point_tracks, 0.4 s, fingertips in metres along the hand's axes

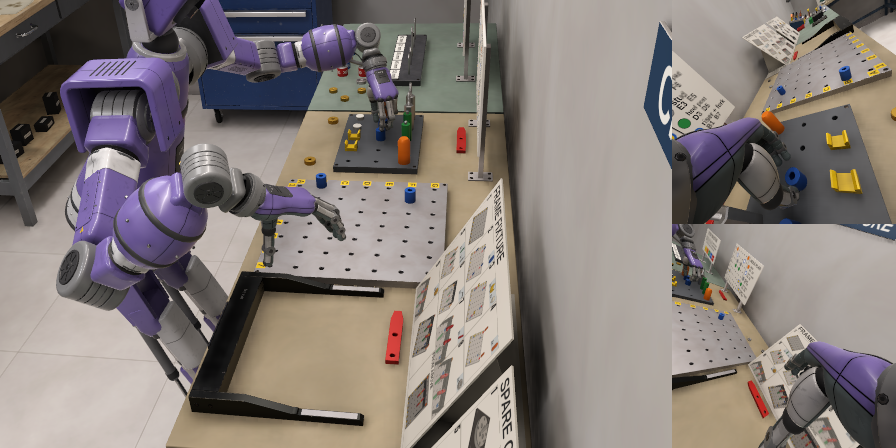R -56 31 1192, 21 77 60, 87 -43 24, 96, tips 15 -12 123, 21 106 124, 4 106 125, -13 107 122. L 119 -273 1982, 5 83 55, -37 -49 79, 38, tips 15 -20 124, 23 -73 126, 6 -73 126, -10 -40 65. Base. Camera 924, -6 -83 -55
0: (280.9, 182.3, 1.120)
1: (267.6, 258.0, 1.178)
2: (331.4, 226.9, 1.206)
3 thumb: (0.015, -0.012, 0.123)
4 index: (0.021, 0.106, 0.124)
5 middle: (0.004, 0.106, 0.125)
6 ring: (-0.013, 0.107, 0.122)
10: (378.5, 78.6, 1.916)
11: (375.0, 116.7, 2.005)
12: (384.0, 125.1, 1.959)
13 thumb: (0.015, -0.020, 0.124)
14 index: (0.023, -0.073, 0.126)
15 middle: (0.006, -0.073, 0.126)
16 ring: (-0.010, -0.040, 0.065)
base: (0.000, 0.000, 0.000)

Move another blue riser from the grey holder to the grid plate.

10: (378.6, 85.2, 1.925)
11: (376.0, 123.6, 2.010)
12: (383.4, 130.6, 1.972)
13 thumb: (0.015, -0.025, 0.124)
14 index: (0.023, -0.067, 0.126)
15 middle: (0.006, -0.068, 0.126)
16 ring: (-0.010, -0.040, 0.066)
